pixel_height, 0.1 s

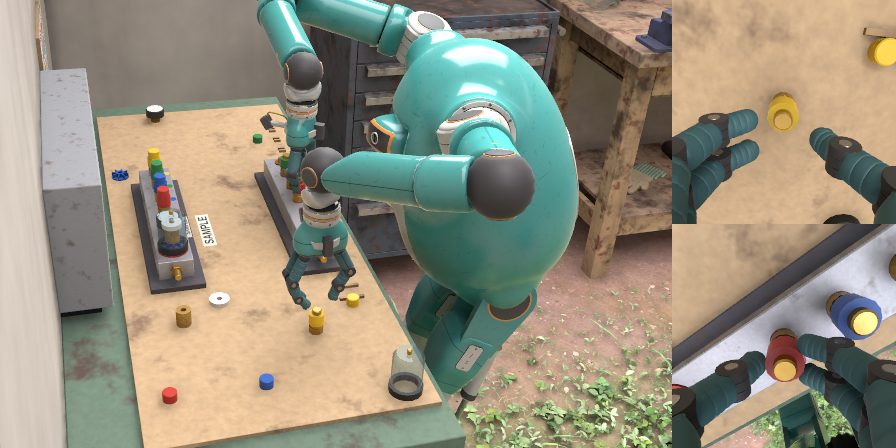R -35 869 1592, -1 100 1, 26 0 97, 20, tips 0 -20 146, 12 17 147, -12 17 148. L 10 887 1231, 0 100 0, 95 0 33, 34, tips 0 26 146, 12 -26 147, -12 -25 146. Base. Camera 973, 2 52 85, 100 -5 0

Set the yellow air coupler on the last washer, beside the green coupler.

R298180104500500500482t500531484i500476489m500475488 L317294086t500500500i500500500m500501500 B500500500
